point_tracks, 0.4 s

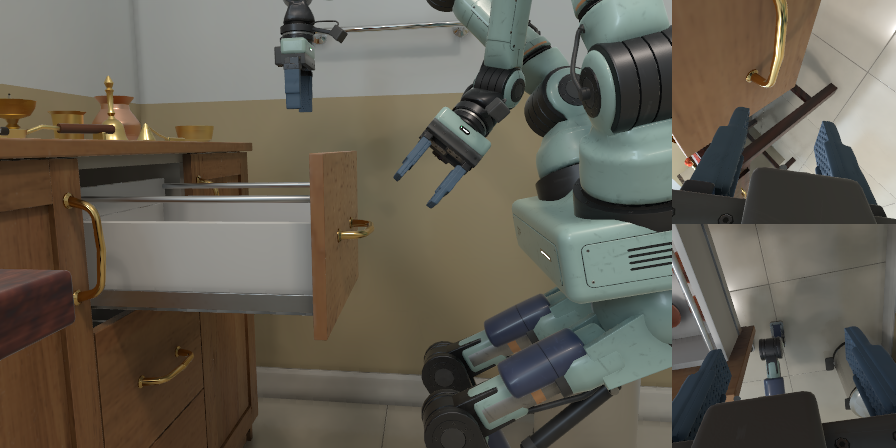R -74 -243 1068, 2 99 14, 16 -15 98, 94. L 126 -59 799, -63 74 -25, 77 64 -3, 55. Camera 457, -2 -99 -14
0: (297.1, 42.5, 1.050)
1: (292.1, 101.5, 1.012)
2: (305.0, 105.8, 1.123)
10: (462.2, 129.9, 0.828)
11: (436.6, 200.3, 0.797)
12: (398.7, 169.0, 0.800)

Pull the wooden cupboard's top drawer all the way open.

done
